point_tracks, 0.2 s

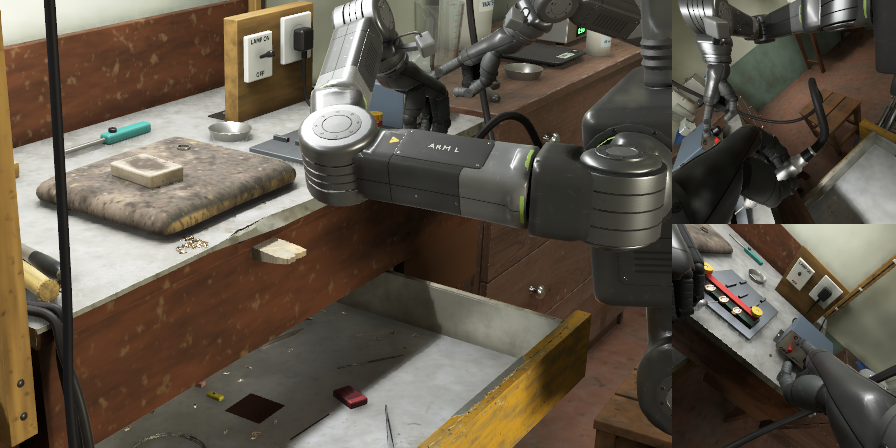R 236 -196 1862, -2 93 37, -86 -20 47, 0, tips 33 78 95, 27 144 96, 6 40 64, -10 38 59, -21 38 54. L 135 -117 1683, 5 96 28, -73 23 -64, 19, tips 15 -29 125, 21 -63 126, 4 -63 125, -12 -62 122, -28 -59 109. Base. Camera 1458, 2 -93 -36
0: (481.9, 33.5, 1.818)
1: (482.6, 106.0, 1.857)
2: (471.5, 104.2, 1.866)
3: (0.033, 0.078, 0.095)
4: (0.027, 0.144, 0.096)
5: (0.006, 0.040, 0.064)
6: (-0.010, 0.038, 0.059)
7: (-0.021, 0.038, 0.054)
10: (422.7, 65.6, 1.649)
11: (416.1, 147.7, 1.670)
12: (433.7, 142.9, 1.696)
13: (0.015, -0.029, 0.125)
14: (0.021, -0.063, 0.126)
15: (0.004, -0.063, 0.125)
16: (-0.012, -0.062, 0.122)
17: (-0.028, -0.059, 0.109)
base: (0.000, 0.000, 0.000)

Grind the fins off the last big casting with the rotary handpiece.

0: (482.0, 33.4, 1.818)
1: (482.7, 106.0, 1.857)
2: (471.6, 104.2, 1.866)
5: (0.005, 0.041, 0.064)
7: (-0.021, 0.038, 0.055)
10: (426.6, 57.7, 1.649)
11: (423.4, 138.9, 1.676)
12: (434.2, 136.0, 1.691)
13: (0.015, -0.053, 0.116)
14: (0.020, -0.048, 0.120)
15: (0.004, -0.057, 0.123)
16: (-0.012, -0.058, 0.120)
